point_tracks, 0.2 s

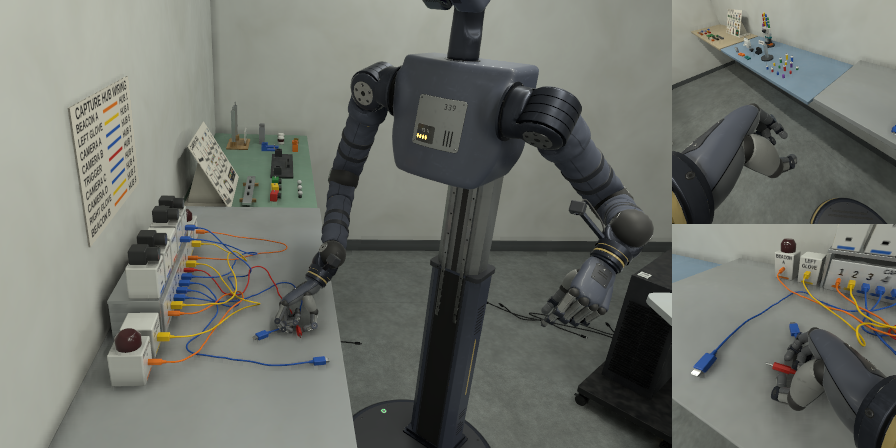R -94 272 1318, 8 98 -17, -97 4 -22, 12, tips 18 28 107, 18 66 107, 6 43 74, -10 40 66, -21 39 60. L 397 170 1002, -53 69 50, 36 -35 86, 17, tips 15 -24 124, 15 -69 126, 6 -43 74, -9 -40 66, -21 -39 60. Base. Camera 776, 5 -92 -40
0: (293.8, 284.5, 1.339)
1: (303.2, 332.7, 1.322)
2: (290.4, 333.8, 1.315)
3: (0.018, 0.028, 0.107)
4: (0.018, 0.066, 0.107)
5: (0.006, 0.043, 0.074)
6: (-0.010, 0.040, 0.066)
7: (-0.021, 0.039, 0.060)
10: (596.0, 272.6, 0.942)
11: (546.7, 308.8, 1.018)
12: (546.4, 318.6, 0.986)
13: (0.015, -0.024, 0.124)
14: (0.015, -0.069, 0.126)
15: (0.006, -0.043, 0.074)
16: (-0.009, -0.040, 0.066)
17: (-0.021, -0.039, 0.060)
base: (0.000, 0.000, 0.000)

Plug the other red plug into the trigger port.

0: (293.7, 285.0, 1.339)
1: (303.2, 333.2, 1.322)
2: (290.5, 334.3, 1.315)
3: (0.018, 0.028, 0.106)
4: (0.018, 0.066, 0.108)
5: (0.007, 0.044, 0.074)
6: (-0.011, 0.040, 0.066)
10: (595.8, 272.6, 0.942)
11: (546.5, 308.7, 1.018)
12: (546.2, 318.6, 0.986)
17: (-0.021, -0.039, 0.059)
